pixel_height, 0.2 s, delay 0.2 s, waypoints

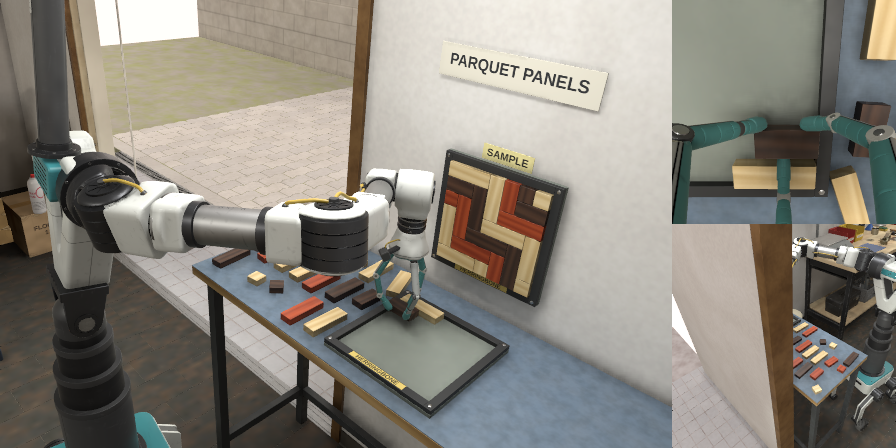R 185 753 1067, 0 100 0, -26 0 97, 43, tips 0 -27 199, 23 13 199, -26 15 200. Base. Camera 797, 2 46 89, 100 -5 0

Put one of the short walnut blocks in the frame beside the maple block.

R399312028500500500485t500503499i495498499m508495498 B500500500
